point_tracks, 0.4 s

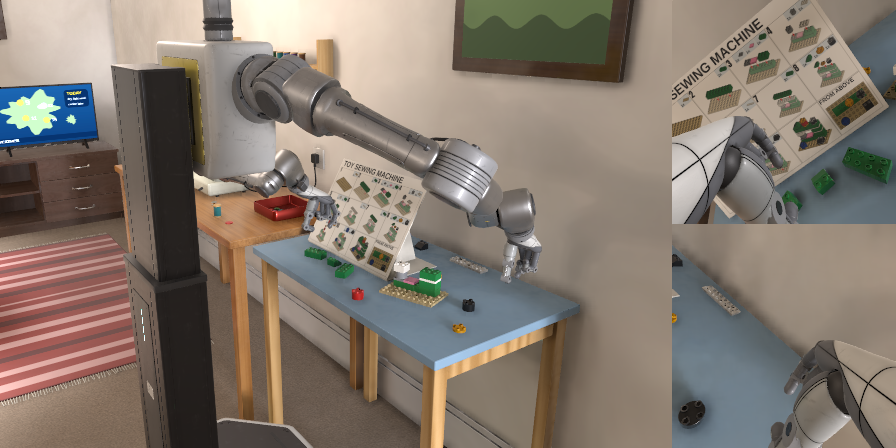R 429 135 1483, -12 94 31, 68 -15 72, 22, tips 15 23 122, 17 76 123, 6 47 80, -11 44 71. L -44 15 1818, 1 95 31, -82 18 -54, 29, tips 15 -20 122, 17 -82 123, 7 -47 80, -11 -43 71. Base. Camera 687, -1 -95 -31
0: (522.1, 232.2, 1.445)
1: (507.3, 280.4, 1.468)
2: (515.4, 276.6, 1.498)
3: (0.015, 0.023, 0.122)
4: (0.017, 0.076, 0.123)
5: (0.006, 0.047, 0.080)
6: (-0.011, 0.044, 0.071)
10: (319.5, 189.1, 1.781)
11: (313.2, 229.6, 1.805)
12: (326.8, 226.6, 1.831)
13: (0.015, -0.020, 0.122)
14: (0.017, -0.082, 0.123)
15: (0.007, -0.047, 0.080)
16: (-0.011, -0.043, 0.071)
base: (0.000, 0.000, 0.000)

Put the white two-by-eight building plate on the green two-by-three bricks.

0: (514.9, 226.8, 1.552)
1: (491.3, 268.1, 1.575)
2: (501.2, 268.0, 1.604)
3: (0.015, 0.022, 0.122)
4: (0.017, 0.079, 0.123)
6: (-0.011, 0.044, 0.072)
10: (319.6, 189.1, 1.781)
11: (313.2, 229.6, 1.805)
12: (326.9, 226.6, 1.832)
13: (0.015, -0.020, 0.121)
